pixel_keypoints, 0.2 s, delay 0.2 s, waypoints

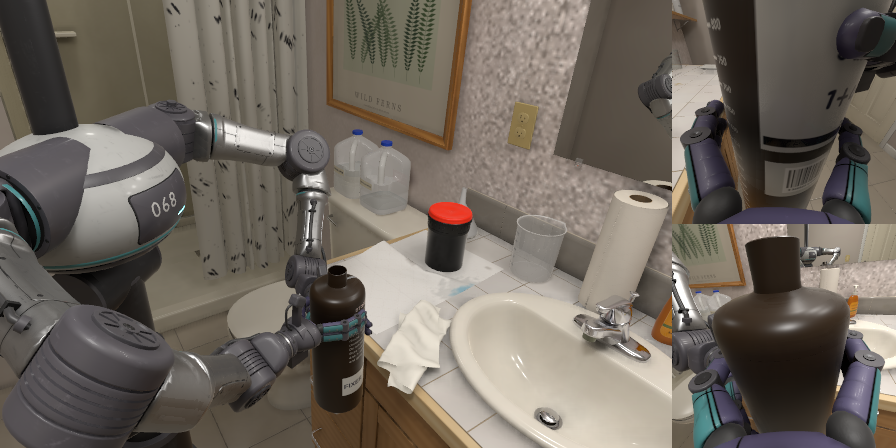R 2 119 636, 66 -34 67, 75 31 -58, 70, tips 0 -40 96, 8 41 97, -8 41 97. L 0 166 666, 32 45 -83, -95 16 -28, 83, tips 0 46 96, 8 -50 95, -8 -50 95. Camera 654, 1 -89 -46

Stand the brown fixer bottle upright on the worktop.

R438687500481605494521638506t500540493i500462495m500462495 L477595500466675500531652500t500504498i500499500m500499500
